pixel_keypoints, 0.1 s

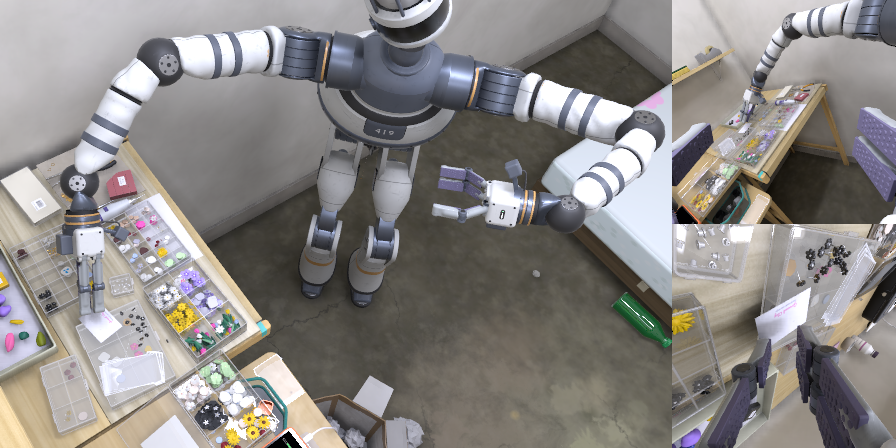R -472 150 1303, 2 99 14, 62 10 -78, 24. L 183 -58 1249, -97 -18 15, 22 -49 85, 120. Camera 1285, 13 -54 -83

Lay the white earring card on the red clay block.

R244521519247613509252615507 L664468500
